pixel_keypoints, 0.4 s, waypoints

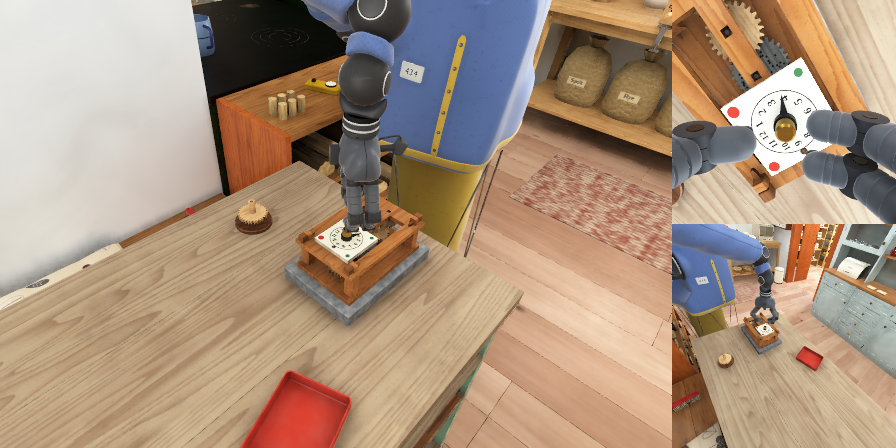R 33 -15 811, -4 76 65, 19 64 -74, 31, tips 0 -30 158, 15 24 160, -15 24 160. Base. Camera 687, 4 -76 -65

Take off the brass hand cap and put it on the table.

R520415509513482506518505512t500505499i500501500m500501500
